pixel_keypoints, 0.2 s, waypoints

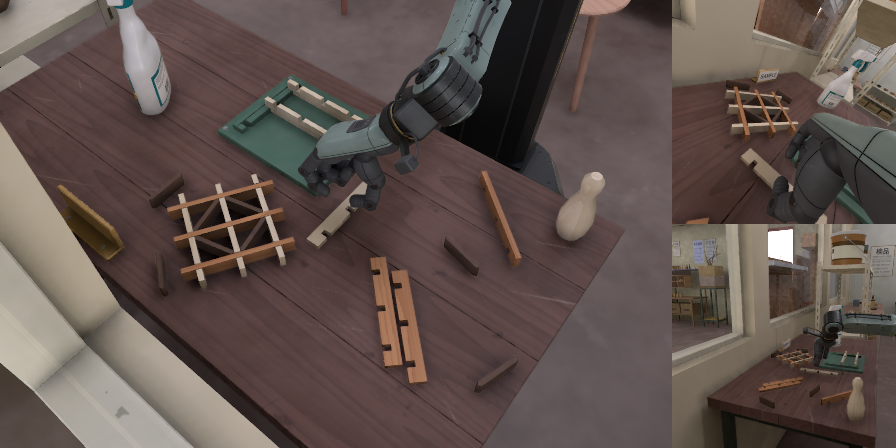R 7 -38 942, -7 71 70, -91 -34 25, 18, tips 22 30 129, 23 83 131, 8 52 89, -14 49 79. Base. Camera 777, -2 -59 -80

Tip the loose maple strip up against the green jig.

R508372495517466499490457496t500500500i500500500m500500500r500500500 B500500500
